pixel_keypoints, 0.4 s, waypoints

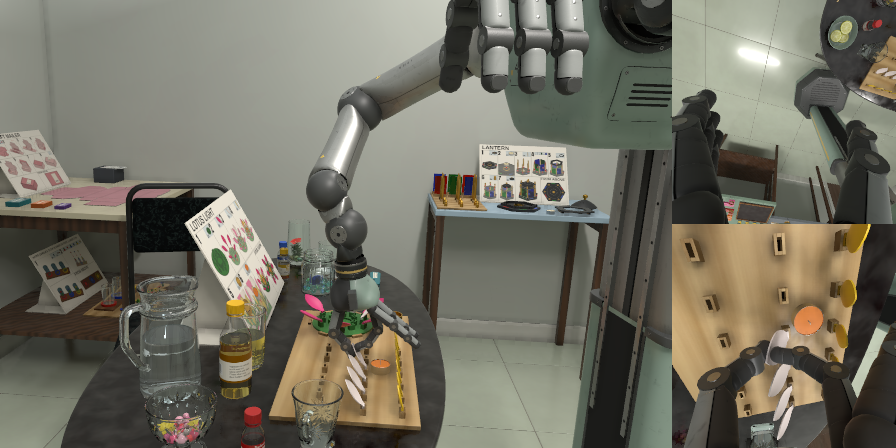R 48 236 1098, 13 97 21, 99 -11 -10, 0, tips 0 -20 146, 23 101 130, 0 -6 134, -23 103 129. L 106 -110 412, -3 97 22, -13 -22 97, 126, tips 0 76 145, 23 -74 147, 0 -74 147, -23 -74 147. Base. Camera 530, 3 -97 -22

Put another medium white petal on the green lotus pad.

R518584497520675497530673497t500508498i500501499m500495496r500500500 L663081500614274500694263500 B500500500
